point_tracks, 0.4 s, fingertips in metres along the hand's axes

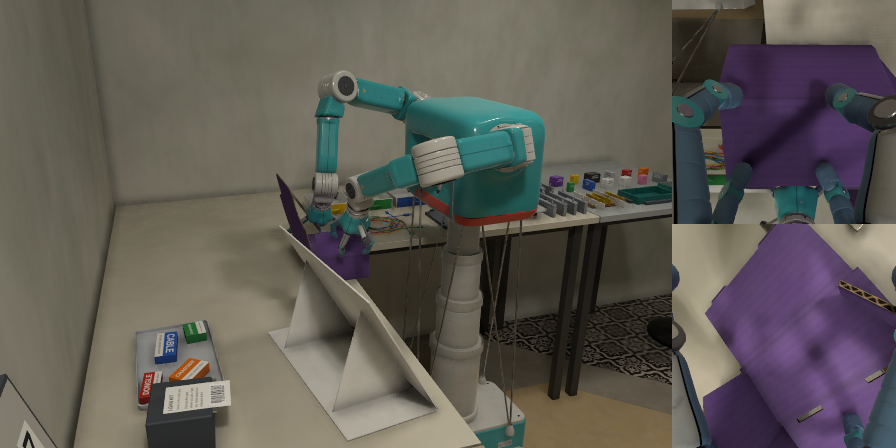R -64 27 1904, -16 67 72, 26 73 -63, 126, tips 0 -86 115, 87 0 114, 0 81 117, -95 0 110. L 39 53 1639, -13 68 72, -49 59 -64, 79, tips 0 46 123, 46 0 123, 0 -46 123, -46 0 123. Base. Camera 1538, -1 -94 -34
0: (320.1, 205.5, 1.818)
1: (309.6, 215.0, 1.950)
2: (320.5, 248.9, 1.859)
3 thumb: (0.000, -0.086, 0.115)
4 index: (0.087, 0.000, 0.114)
5 middle: (0.000, 0.081, 0.117)
6 ring: (-0.095, 0.000, 0.110)
10: (355.7, 212.1, 1.552)
11: (340.3, 253.4, 1.608)
12: (357.4, 231.3, 1.671)
13 thumb: (0.000, 0.046, 0.123)
14 index: (0.046, 0.000, 0.123)
15 middle: (0.000, -0.046, 0.123)
16 ring: (-0.046, 0.000, 0.123)
base: (0.000, 0.000, 0.000)

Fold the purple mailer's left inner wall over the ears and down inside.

0: (320.1, 208.5, 1.820)
1: (310.0, 216.8, 1.953)
2: (321.1, 251.4, 1.864)
4 index: (0.085, 0.000, 0.115)
5 middle: (0.000, 0.087, 0.114)
6 ring: (-0.087, 0.000, 0.116)
10: (350.8, 217.5, 1.589)
11: (337.1, 260.6, 1.631)
12: (353.9, 240.1, 1.702)
13 thumb: (0.000, 0.047, 0.123)
15 middle: (0.000, -0.049, 0.123)
